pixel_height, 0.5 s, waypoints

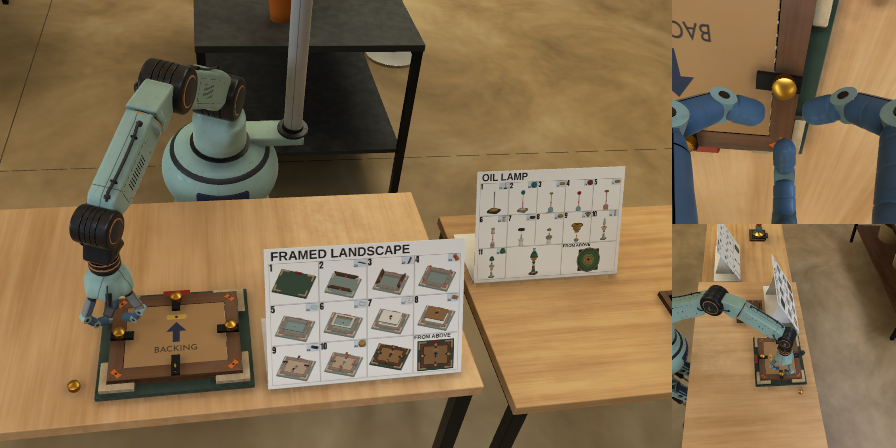R -365 1121 917, 0 100 0, -97 0 25, 31, tips 0 -24 132, 21 11 133, -20 12 132. Base. Camera 1221, 5 67 74, 100 -8 0

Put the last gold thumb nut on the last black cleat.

R115316100500500500501t500499500i500500500m500500500 B502472500
